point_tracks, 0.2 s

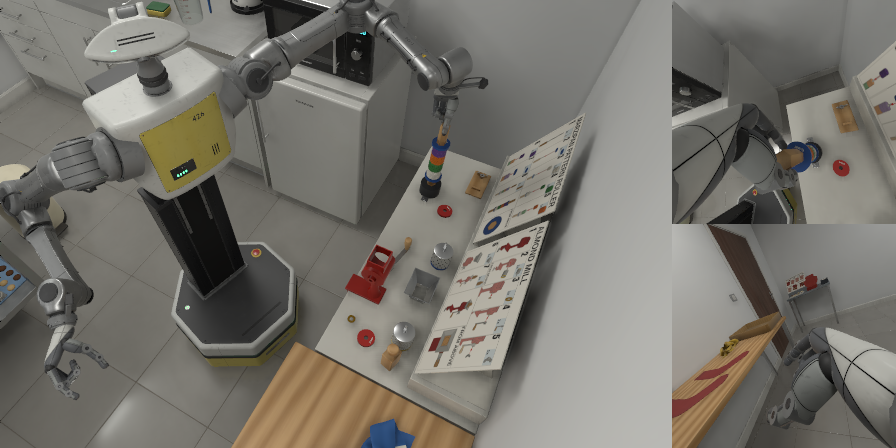R -608 380 1109, 74 67 12, -51 66 -55, 48, tips 11 7 134, 16 95 136, 7 47 80, -11 44 71. L 335 -296 1394, -4 87 50, -11 49 -87, 20, tips 14 -25 134, 16 -76 135, 7 -47 80, -11 -43 71. Base. Camera 2064, -1 -58 -81
0: (47.7, 346.9, 1.094)
1: (98.4, 366.3, 1.127)
2: (75.9, 389.9, 1.090)
3: (0.011, 0.007, 0.134)
4: (0.016, 0.095, 0.136)
5: (0.007, 0.047, 0.080)
6: (-0.011, 0.044, 0.071)
10: (449.9, 87.6, 1.334)
11: (444.1, 129.1, 1.377)
12: (442.8, 125.2, 1.411)
13: (0.014, -0.025, 0.134)
14: (0.016, -0.076, 0.135)
15: (0.007, -0.047, 0.080)
16: (-0.011, -0.043, 0.071)
base: (0.000, 0.000, 0.000)

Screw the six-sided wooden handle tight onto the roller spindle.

0: (47.7, 347.0, 1.094)
1: (98.5, 366.3, 1.127)
2: (75.9, 389.9, 1.090)
3: (0.012, 0.006, 0.134)
4: (0.017, 0.095, 0.136)
10: (449.7, 87.6, 1.335)
11: (443.8, 128.9, 1.379)
12: (442.7, 125.4, 1.410)
13: (0.015, -0.028, 0.134)
14: (0.016, -0.071, 0.135)
